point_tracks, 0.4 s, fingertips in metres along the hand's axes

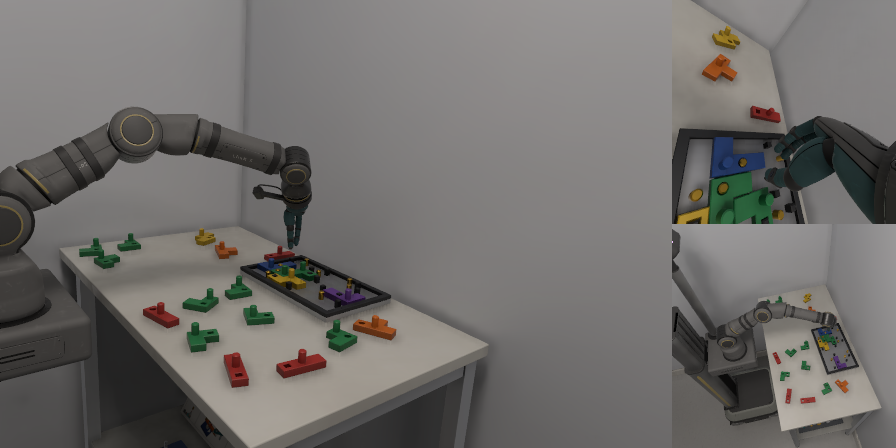R -102 42 1228, -7 98 20, 8 -19 98, 22, tips 13 22 105, 20 57 105, 6 57 105. Base. Camera 435, 7 -97 -25
0: (294.1, 190.1, 1.205)
1: (289.7, 243.2, 1.208)
2: (292.6, 239.2, 1.249)
3 thumb: (0.013, 0.022, 0.105)
4 index: (0.020, 0.057, 0.105)
5 middle: (0.006, 0.057, 0.105)
base: (0.000, 0.000, 0.000)

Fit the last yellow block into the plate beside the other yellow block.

0: (254.5, 180.2, 1.285)
1: (247.7, 229.5, 1.295)
2: (257.6, 226.1, 1.332)
